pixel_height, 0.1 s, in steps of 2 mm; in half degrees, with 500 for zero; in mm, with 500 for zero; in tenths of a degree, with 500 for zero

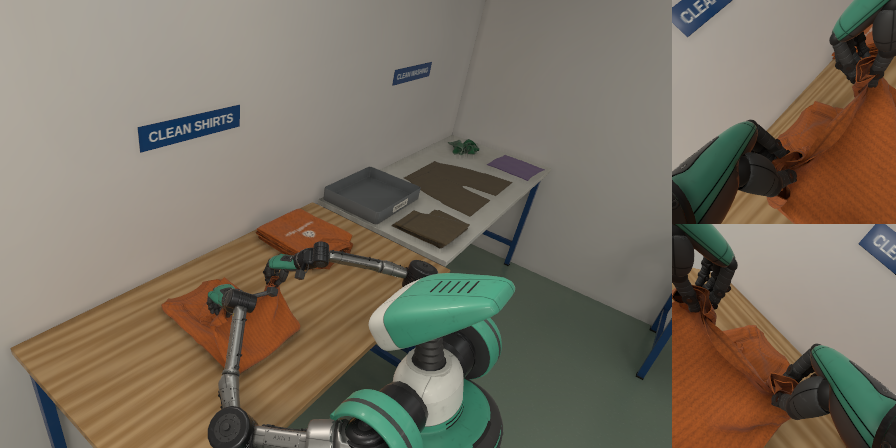R -99 999 1249, -25 96 8, -91 -26 33, 1, tips 16 36 126, 22 51 126, 5 52 126, -13 47 122, -27 49 109. L -216 999 1105, -13 97 22, 50 26 -83, 1, tips 16 -35 125, 23 -51 126, 2 -51 126, -13 -48 122, -28 -49 109. Base. Camera 1964, 6 51 86, 99 -11 0

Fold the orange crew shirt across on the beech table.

R270283482500500500499t504537483i497480491m499492495r500499500l500501500 L225310482500500500499t503464484i495520490m503511494r500500500l500500500 B532499499
